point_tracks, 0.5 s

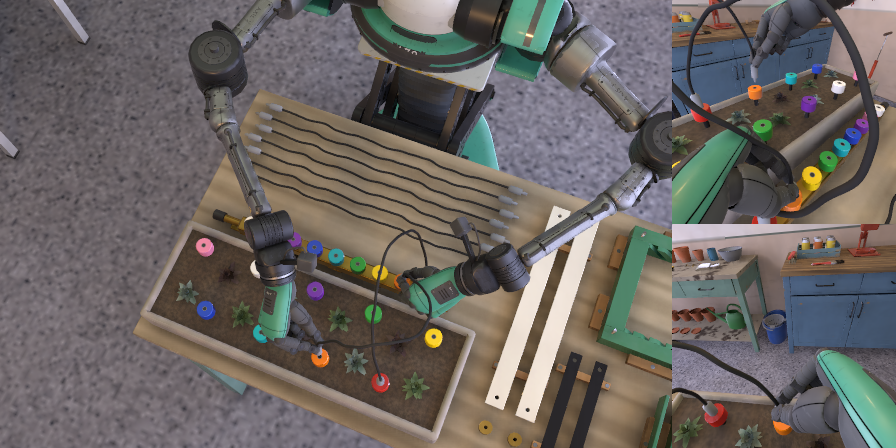R -36 205 1253, 61 55 57, -54 81 -21, 0, tips 13 40 126, 16 54 126, 7 44 67, -10 42 59, -21 40 54. L 127 102 1368, -35 -13 93, 75 -63 20, 0, tips 16 -37 125, 17 -53 126, 7 -44 65, -10 -42 58, -21 -41 53. Base. Camera 1413, -7 -36 -93
0: (267.0, 309.0, 1.185)
1: (317.0, 338.4, 1.255)
2: (310.6, 348.4, 1.251)
3: (0.013, 0.040, 0.126)
4: (0.016, 0.054, 0.126)
5: (0.007, 0.044, 0.067)
6: (-0.010, 0.042, 0.059)
7: (-0.021, 0.040, 0.054)
10: (434.7, 291.7, 1.257)
11: (407.6, 274.4, 1.370)
12: (399.8, 281.3, 1.366)
13: (0.016, -0.037, 0.125)
14: (0.017, -0.053, 0.126)
15: (0.007, -0.044, 0.065)
16: (-0.010, -0.042, 0.058)
17: (-0.021, -0.041, 0.053)
base: (0.000, 0.000, 0.000)

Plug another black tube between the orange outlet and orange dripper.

0: (267.1, 309.8, 1.186)
1: (317.1, 339.1, 1.256)
2: (310.6, 349.2, 1.252)
3: (0.016, 0.052, 0.122)
4: (0.018, 0.040, 0.122)
5: (0.007, 0.044, 0.065)
6: (-0.010, 0.042, 0.058)
7: (-0.021, 0.040, 0.053)
10: (434.2, 293.4, 1.269)
11: (408.0, 275.9, 1.382)
12: (400.1, 282.8, 1.378)
13: (0.016, -0.047, 0.122)
14: (0.018, -0.043, 0.123)
15: (0.007, -0.044, 0.068)
16: (-0.010, -0.041, 0.060)
17: (-0.021, -0.040, 0.054)
